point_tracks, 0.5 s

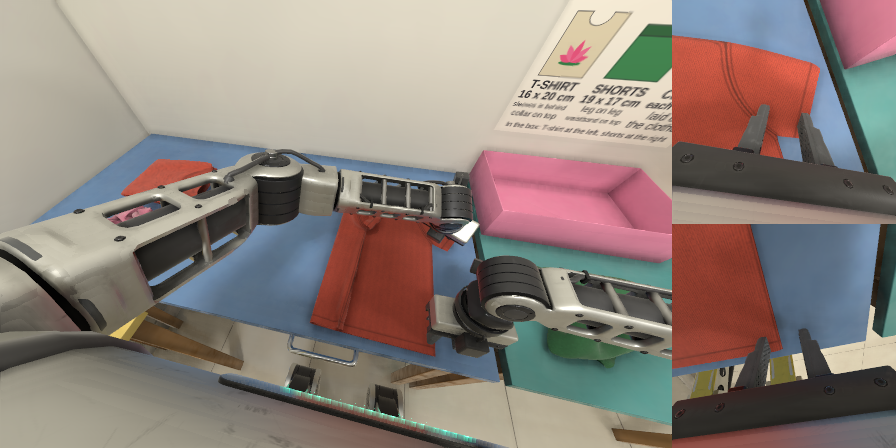R 203 217 420, -2 68 73, 98 16 -13, 35. L 266 15 562, 36 21 91, 74 53 -42, 35. Base. Head 12 52. Camera 1276, 0 -62 -79
0: (473.5, 314.6, 0.332)
1: (427.9, 335.4, 0.424)
2: (458.7, 342.2, 0.417)
10: (445.0, 218.0, 0.453)
11: (451.6, 235.1, 0.550)
12: (430.9, 223.2, 0.573)
base: (0.000, 0.000, 0.000)
head: (0.208, 0.907)

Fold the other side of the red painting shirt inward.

0: (461.7, 326.1, 0.337)
1: (419.2, 344.2, 0.429)
2: (449.4, 351.0, 0.422)
10: (456.0, 225.9, 0.480)
11: (463.9, 239.5, 0.574)
12: (445.1, 227.4, 0.598)
